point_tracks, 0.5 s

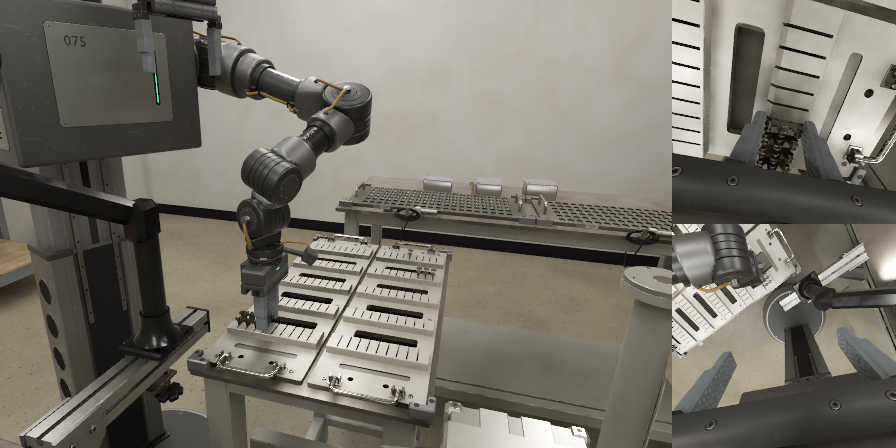R -245 -254 699, -2 95 31, -61 23 -76, 110. L -134 182 843, -2 95 31, -28 29 -91, 39. Base. Camera 479, 2 -95 -31
0: (176.1, -17.6, 0.662)
1: (216.0, 67.4, 0.748)
2: (145.3, 64.0, 0.650)
10: (264.4, 259.4, 0.806)
11: (259.7, 324.1, 0.816)
12: (272.7, 309.3, 0.870)
base: (0.000, 0.000, 0.000)

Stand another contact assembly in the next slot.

0: (176.1, -17.6, 0.662)
1: (216.1, 67.4, 0.749)
2: (145.4, 64.0, 0.650)
10: (264.4, 260.2, 0.806)
11: (258.1, 326.8, 0.809)
12: (274.4, 308.2, 0.877)
